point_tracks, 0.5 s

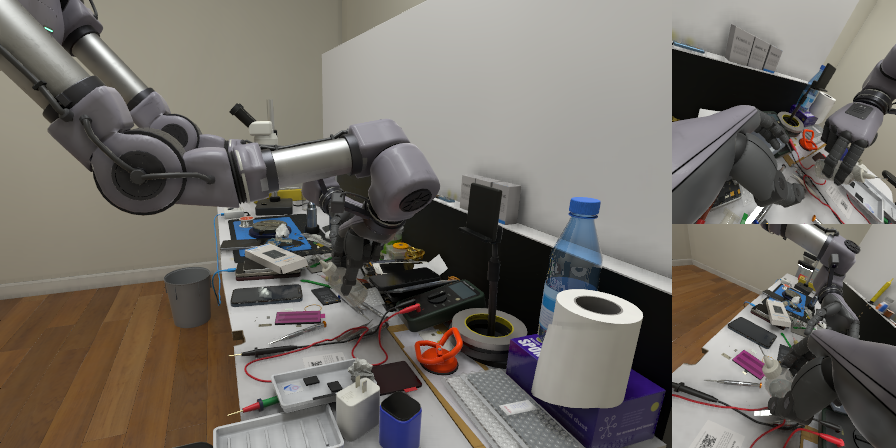R 12 94 660, -23 94 25, -20 -29 94, 33, tips 15 23 124, 23 70 125, 5 71 125, -12 43 55, -28 40 51. L 37 39 778, -12 72 -69, -99 -3 14, 60, tips 15 -9 124, 24 -84 125, 5 -84 125, -11 -40 66, -27 -38 59. Base. Camera 378, -1 -96 -28
0: (359.2, 211.2, 0.630)
1: (345.5, 286.2, 0.635)
2: (338.7, 272.7, 0.685)
3: (0.015, 0.023, 0.124)
4: (0.023, 0.070, 0.125)
5: (0.005, 0.071, 0.125)
6: (-0.012, 0.043, 0.055)
7: (-0.028, 0.040, 0.051)
10: (358.5, 201.4, 0.860)
11: (334.0, 241.9, 0.784)
12: (374.1, 243.5, 0.773)
13: (0.015, -0.009, 0.124)
14: (0.024, -0.084, 0.125)
15: (0.005, -0.084, 0.125)
16: (-0.011, -0.040, 0.066)
17: (-0.027, -0.038, 0.059)
base: (0.000, 0.000, 0.000)

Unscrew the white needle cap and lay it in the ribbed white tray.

0: (374.8, 214.1, 0.634)
1: (342.8, 279.7, 0.653)
2: (345.0, 270.3, 0.690)
3: (0.017, 0.044, 0.118)
4: (0.022, 0.058, 0.123)
5: (0.005, 0.059, 0.121)
6: (-0.012, 0.042, 0.056)
7: (-0.027, 0.040, 0.051)
10: (358.5, 201.4, 0.860)
11: (333.8, 241.9, 0.784)
12: (374.1, 243.5, 0.773)
